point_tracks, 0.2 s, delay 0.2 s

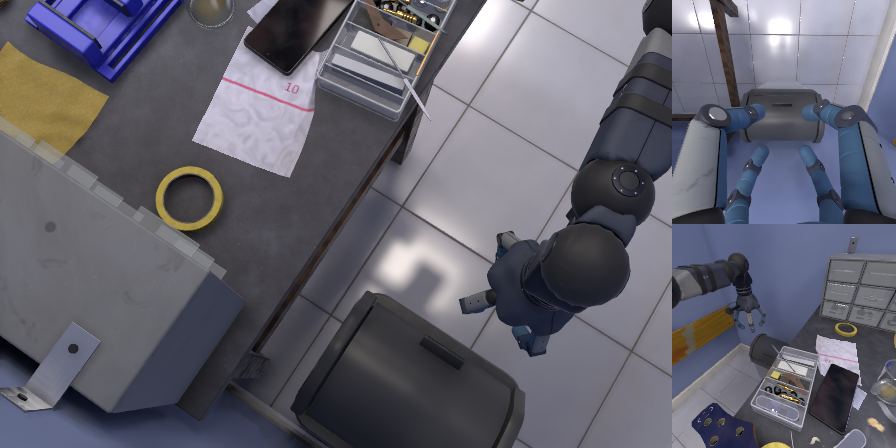R 213 89 832, 0 22 98, 21 95 -21, 63, tips 0 -40 147, 39 0 146, 0 39 146, -39 0 147. Camera 1561, 0 -22 -98
0: (539.2, 283.9, 0.715)
1: (501.6, 263.8, 0.841)
2: (519.8, 330.5, 0.823)
3: (0.000, -0.040, 0.147)
4: (0.039, 0.000, 0.146)
5: (0.000, 0.039, 0.146)
6: (-0.039, 0.000, 0.147)

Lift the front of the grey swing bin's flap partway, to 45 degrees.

0: (528.9, 288.8, 0.753)
1: (494.4, 268.8, 0.879)
2: (511.7, 332.7, 0.861)
3: (0.000, -0.040, 0.146)
5: (0.000, 0.040, 0.147)
6: (-0.039, 0.000, 0.146)
